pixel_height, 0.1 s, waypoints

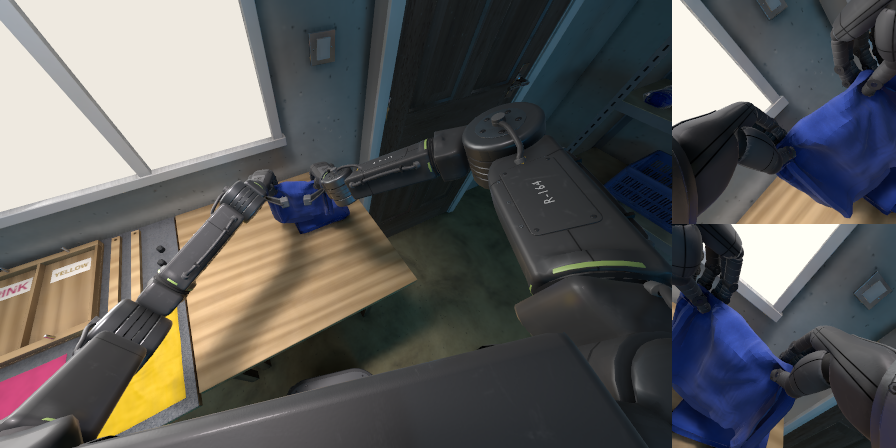R -58 513 514, -17 94 31, -33 -35 88, 1, tips 18 37 102, 18 52 106, 4 49 105, -11 44 102, -23 46 92. L -178 513 490, 7 93 36, 8 36 -93, 1, tips 15 -38 102, 16 -52 106, 5 -50 105, -11 -43 101, -23 -45 92. Base. Head -11 54. Camera 748, 0 81 59, 100 0 0

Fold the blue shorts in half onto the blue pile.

R315184235500500500499t501531478i498476489m499490494r500501501l500500500 L273190235500500500499t504470479i500524489m500512494r501501500l500500500 B526445533 E499500
